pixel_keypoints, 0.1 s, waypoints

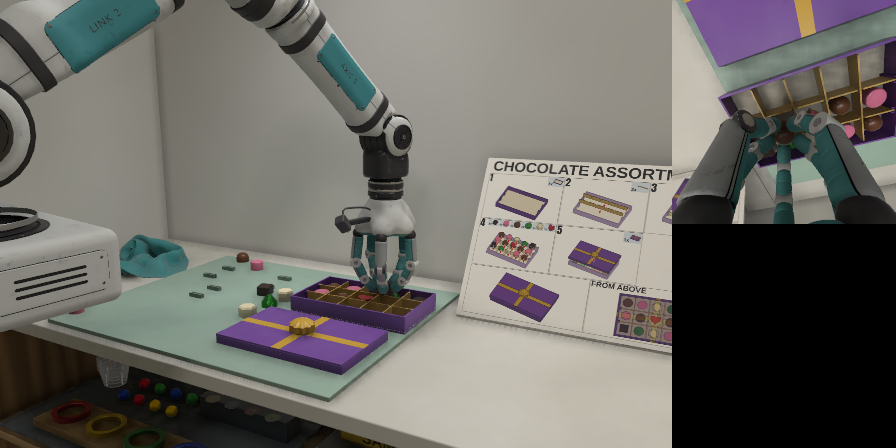R 84 101 1095, 1 98 21, 21 -21 96, 22, tips 0 -19 146, 19 -6 147, 11 16 146, -11 15 146, -18 -6 147. Base. Camera 401, -1 -98 -21

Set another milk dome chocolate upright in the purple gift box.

R548486502547591509549584496t500506497i489504495m494492495r507490494l511504494 B500501500
